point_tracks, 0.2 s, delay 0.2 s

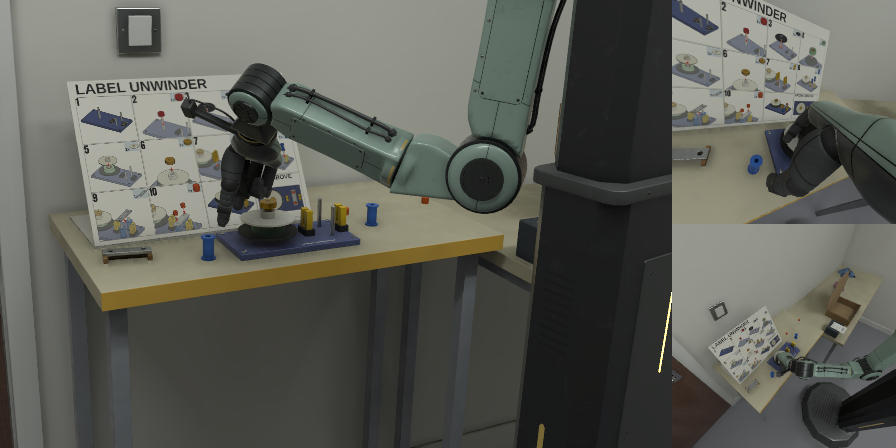R -173 -26 1460, -29 89 35, 19 -31 93, 39, tips 20 18 149, 19 99 150, 8 52 90, -13 49 79. Base. Camera 1372, 4 -95 -31
0: (249.1, 140.6, 1.418)
1: (225.2, 212.7, 1.433)
2: (235.8, 202.3, 1.488)
3: (0.020, 0.018, 0.149)
4: (0.019, 0.099, 0.150)
5: (0.008, 0.052, 0.090)
6: (-0.013, 0.049, 0.079)
base: (0.000, 0.000, 0.000)

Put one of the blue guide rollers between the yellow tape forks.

0: (243.8, 154.0, 1.420)
1: (218.3, 223.6, 1.441)
2: (227.5, 215.6, 1.484)
3: (0.020, 0.026, 0.149)
4: (0.020, 0.088, 0.150)
6: (-0.013, 0.048, 0.079)
